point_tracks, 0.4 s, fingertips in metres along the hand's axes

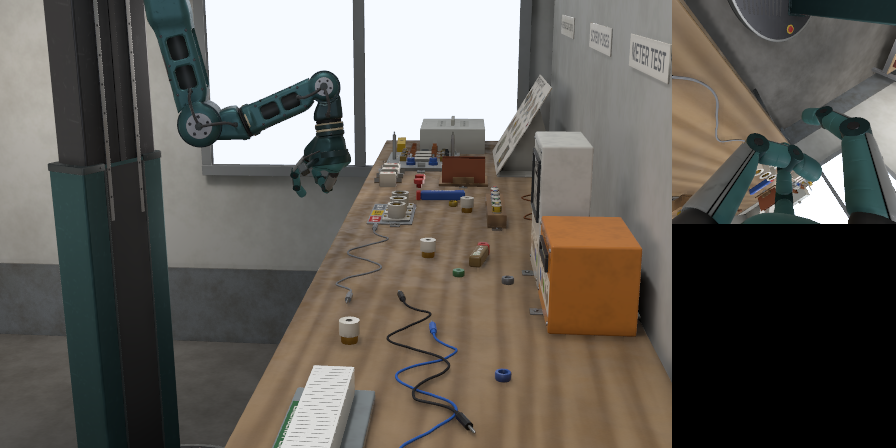R -39 -65 1933, -20 73 65, -43 -66 61, 47, tips 0 30 106, 28 16 153, -28 16 153. Base. Camera 1398, -2 -97 -25
0: (327.7, 149.8, 1.855)
1: (323.5, 203.2, 1.913)
2: (310.7, 183.3, 1.954)
3 thumb: (0.000, 0.030, 0.106)
4 index: (0.028, 0.016, 0.153)
5 middle: (-0.028, 0.016, 0.153)
base: (0.000, 0.000, 0.000)

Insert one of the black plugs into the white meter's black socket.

0: (327.2, 149.7, 1.854)
1: (323.2, 203.1, 1.912)
2: (310.3, 183.2, 1.954)
base: (0.124, -0.010, -0.167)
